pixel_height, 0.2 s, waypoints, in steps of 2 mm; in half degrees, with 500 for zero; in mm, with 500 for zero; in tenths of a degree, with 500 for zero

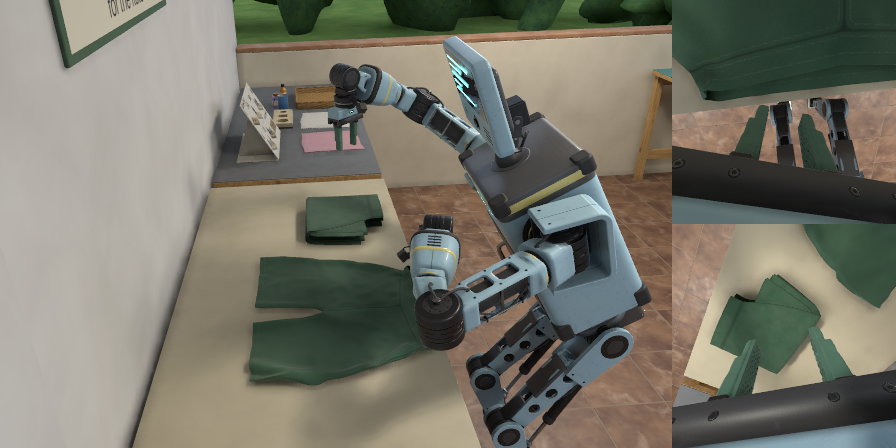R 13 615 1746, 0 100 1, -68 1 -74, 54. L 228 887 1285, 0 100 0, 28 0 96, 34. Base. Camera 1764, -1 46 89, 100 3 0

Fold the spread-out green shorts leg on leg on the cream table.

R345143574 L433285444500517500505 B500500500
